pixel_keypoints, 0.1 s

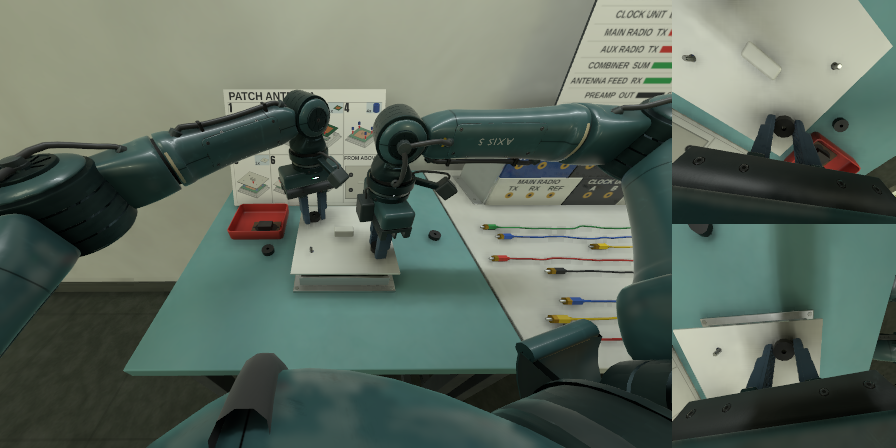R 80 41 426, 0 74 67, 15 66 -73, 27. L -48 -19 495, 0 74 67, -90 29 -32, 25. Base. Head -16 42. Camera 1194, 0 -74 -67

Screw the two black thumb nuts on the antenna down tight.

R551452500538520495544542505 L473411500469489503486483497 B500500500 E501500
